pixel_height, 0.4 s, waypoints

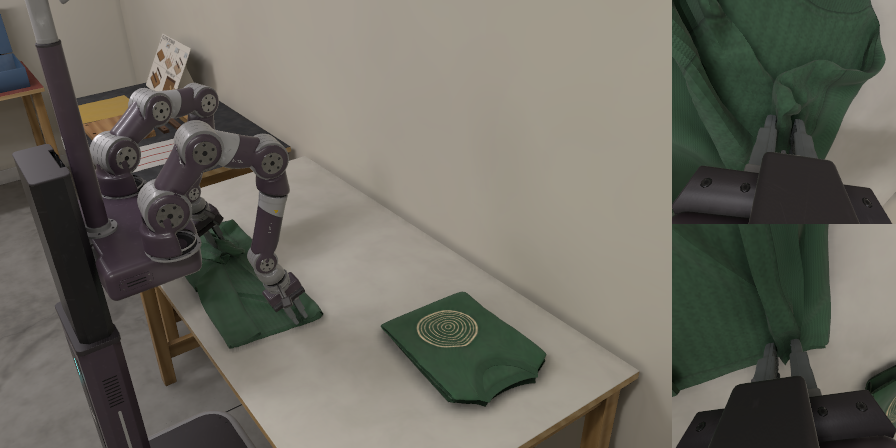R -170 1111 1442, 31 94 14, 82 -34 46, 18. L -451 1098 1838, 22 94 24, 74 -33 59, 21. Base. Camera 1137, -3 50 87, 100 6 0

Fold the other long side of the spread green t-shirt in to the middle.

R293309050501500500508 L212234063500500500505 B500500500
